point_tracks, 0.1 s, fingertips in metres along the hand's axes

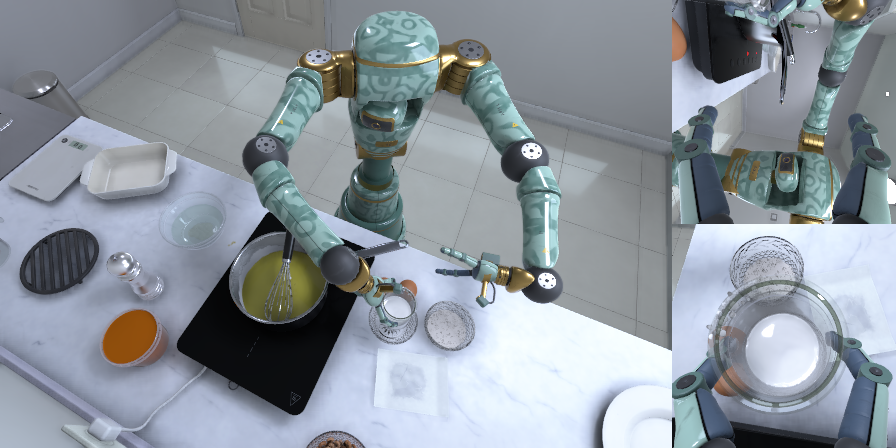R 120 164 688, 66 54 52, -27 82 -51, 57, tips 0 -37 96, 0 31 97. L 206 73 678, -94 -20 28, -15 -50 -85, 83, tips 0 50 96, 0 -49 97. Camera 800, -1 -53 -85
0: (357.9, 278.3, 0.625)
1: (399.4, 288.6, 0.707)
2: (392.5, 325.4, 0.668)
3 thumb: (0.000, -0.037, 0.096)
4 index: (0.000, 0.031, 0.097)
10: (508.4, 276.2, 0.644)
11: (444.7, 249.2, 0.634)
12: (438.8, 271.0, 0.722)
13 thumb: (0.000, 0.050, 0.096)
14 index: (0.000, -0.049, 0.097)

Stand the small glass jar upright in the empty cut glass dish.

0: (357.0, 280.1, 0.632)
1: (397.9, 293.2, 0.710)
2: (392.2, 322.7, 0.679)
3 thumb: (0.000, -0.011, 0.093)
4 index: (0.000, -0.004, 0.086)
10: (508.4, 275.9, 0.644)
11: (444.6, 249.0, 0.635)
12: (438.8, 270.8, 0.723)
13 thumb: (0.000, 0.049, 0.096)
14 index: (0.000, -0.049, 0.096)
